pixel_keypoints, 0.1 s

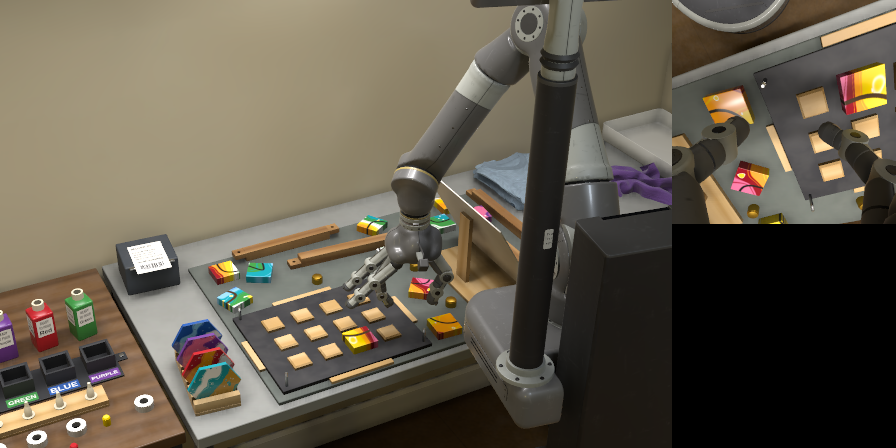R 152 148 2142, -1 85 52, -100 4 -8, 67, tips 0 -46 176, 30 125 157, 0 44 178, -30 125 157. Base. Camera 1363, -1 -85 -52

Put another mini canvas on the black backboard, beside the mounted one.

R583532501603610495558600508t500500500i500500500m500500500r500500500
